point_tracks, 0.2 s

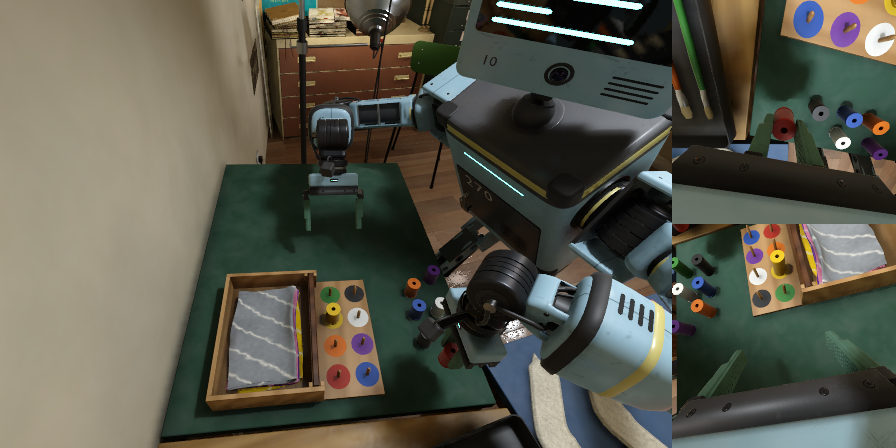R -6 1 768, 1 98 19, -99 3 -11, 110. L 204 226 563, -6 71 71, -9 -71 70, 29. Base. Camera 643, 6 -71 -70
0: (331.9, 173.0, 0.745)
1: (359.2, 222.6, 0.775)
2: (305.5, 224.4, 0.761)
10: (476.1, 317.3, 0.478)
11: (446.4, 338.0, 0.580)
12: (456.0, 365.5, 0.545)
base: (0.000, 0.000, 0.000)

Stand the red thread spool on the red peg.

0: (332.0, 172.8, 0.745)
1: (359.4, 222.4, 0.774)
2: (305.5, 224.3, 0.760)
10: (455.4, 317.5, 0.475)
11: (431.3, 346.1, 0.567)
12: (434.8, 357.4, 0.553)
